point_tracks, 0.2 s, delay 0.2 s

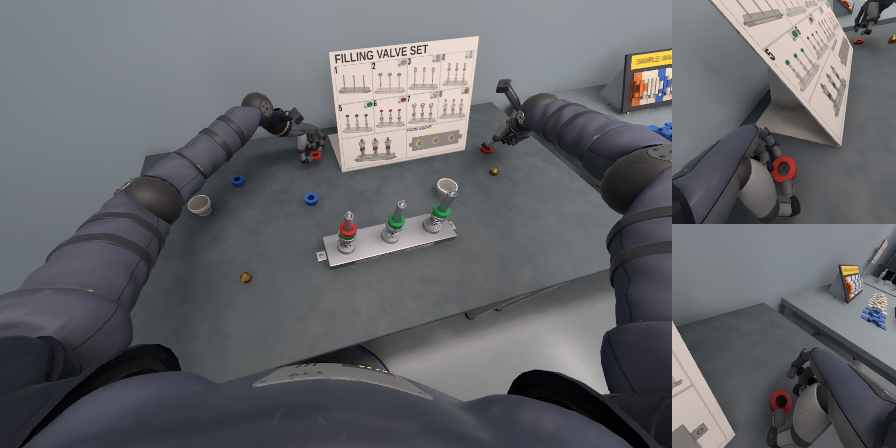R 497 -265 744, -20 29 94, 80 -50 33, 29, tips 16 16 107, 16 78 108, 6 44 74, -10 40 66, -22 39 60. L -62 -209 720, 28 68 68, -55 69 -46, 18, tips 17 -23 107, 17 -69 107, 6 -44 69, -10 -40 61, -21 -39 55. Base. Camera 503, 0 -55 -83
0: (524.9, 113.6, 0.631)
1: (484.3, 143.9, 0.736)
2: (493.2, 138.0, 0.752)
3: (0.016, 0.016, 0.107)
4: (0.016, 0.078, 0.108)
5: (0.006, 0.044, 0.074)
6: (-0.010, 0.040, 0.066)
7: (-0.022, 0.039, 0.060)
10: (300.5, 118.5, 0.639)
11: (311.5, 159.8, 0.712)
12: (318.7, 152.9, 0.729)
13: (0.017, -0.023, 0.107)
14: (0.017, -0.069, 0.107)
15: (0.006, -0.044, 0.069)
16: (-0.010, -0.040, 0.061)
17: (-0.021, -0.039, 0.055)
base: (0.000, 0.000, 0.000)

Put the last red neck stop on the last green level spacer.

0: (524.9, 113.6, 0.631)
1: (484.3, 143.8, 0.736)
2: (493.2, 138.0, 0.752)
3: (0.017, 0.016, 0.107)
5: (0.006, 0.043, 0.075)
7: (-0.021, 0.039, 0.060)
10: (300.9, 90.0, 0.559)
11: (314.5, 138.5, 0.635)
12: (319.6, 134.3, 0.645)
13: (0.018, -0.029, 0.104)
14: (0.018, -0.061, 0.105)
15: (0.006, -0.044, 0.064)
16: (-0.010, -0.041, 0.057)
17: (-0.021, -0.040, 0.052)
